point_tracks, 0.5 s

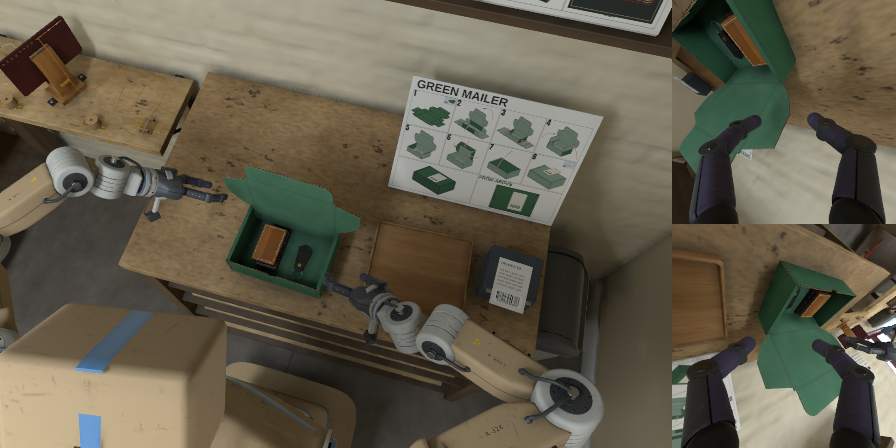R 24 113 1100, -42 -27 87, -89 -5 -45, 66, tips 0 -42 146, 0 41 147. L -276 -76 1183, 70 7 71, -63 -41 66, 54, tips 0 36 146, 0 -35 147. Base. Camera 2073, 0 -40 -92
0: (374.1, 299.5, 0.996)
1: (364.4, 276.9, 1.120)
2: (328.0, 276.6, 1.081)
3: (0.000, -0.042, 0.146)
4: (0.000, 0.041, 0.147)
10: (163.3, 183.1, 1.098)
11: (205.3, 183.5, 1.208)
12: (220.8, 195.7, 1.159)
13: (0.000, 0.036, 0.146)
14: (0.000, -0.035, 0.147)
base: (0.000, 0.000, 0.000)

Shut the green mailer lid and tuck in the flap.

0: (375.3, 300.6, 0.995)
1: (365.3, 277.9, 1.119)
2: (329.0, 277.6, 1.080)
4: (0.000, 0.042, 0.147)
10: (163.9, 183.7, 1.096)
11: (205.9, 184.1, 1.206)
12: (221.5, 196.4, 1.157)
